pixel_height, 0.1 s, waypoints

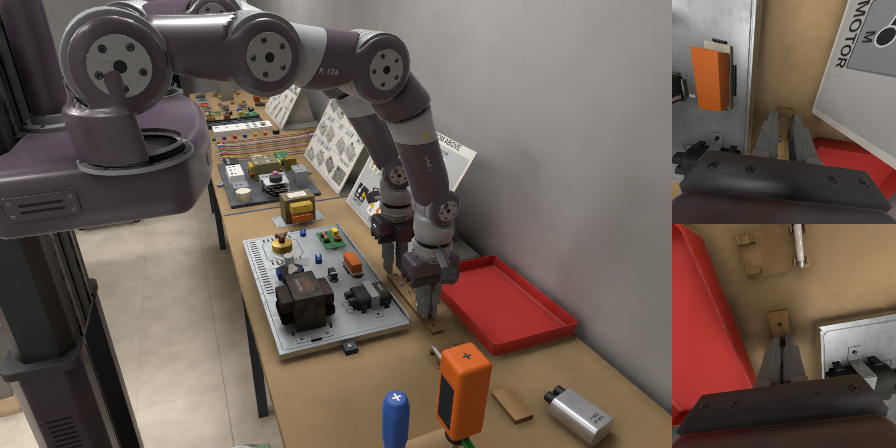R 160 562 742, -1 100 0, -95 -1 -32, 8. L 113 551 888, 0 100 0, 95 0 32, 19. Base. Camera 568, -1 45 89, 100 3 0

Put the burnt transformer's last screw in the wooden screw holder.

R426308006500499500511 L391260029 B501500500
